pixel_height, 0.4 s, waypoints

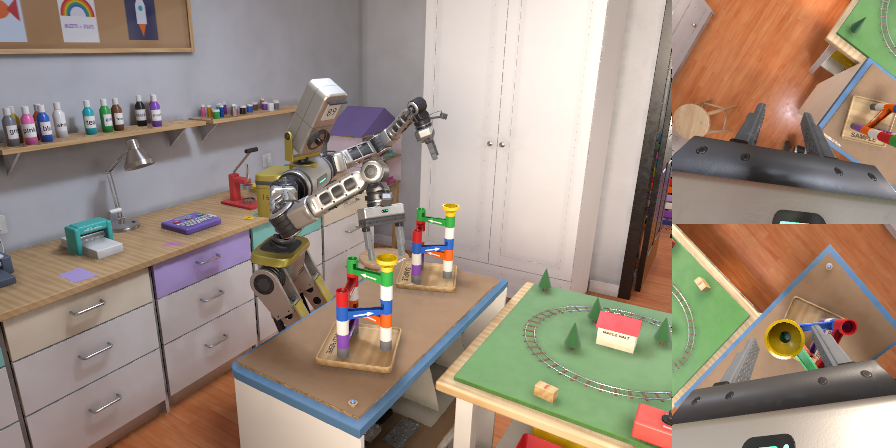R 120 486 1239, 13 94 -31, -93 0 -38, 74. L 392 398 2092, 38 93 -1, -23 9 -97, 50. Base. Camera 780, -1 31 95, 100 2 0

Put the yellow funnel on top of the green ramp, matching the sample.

R371229341501499497536 L434154382 B500500500
